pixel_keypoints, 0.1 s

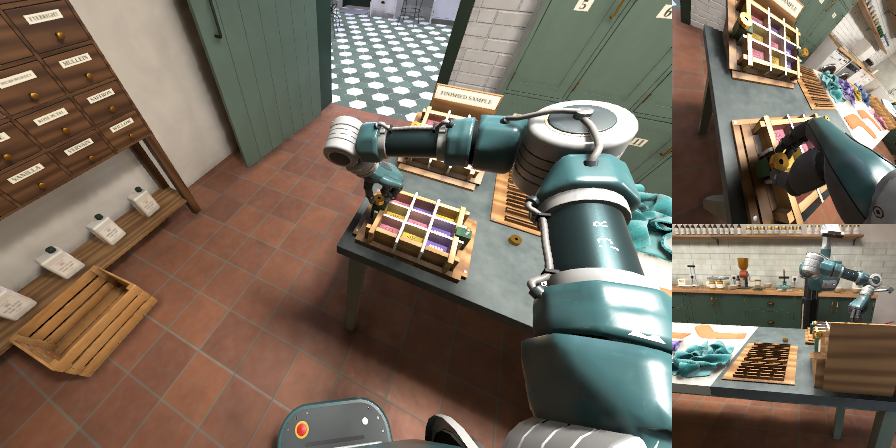R 114 -69 650, 1 63 77, 95 -25 19, 21, tips 16 27 125, 24 64 126, 6 64 125, -10 43 56, -22 42 51. Base. Camera 556, 0 -63 -78

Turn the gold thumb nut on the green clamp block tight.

R549403499538461501546458497t500504499i500497499m500499499r500500500l501499501 B500500500
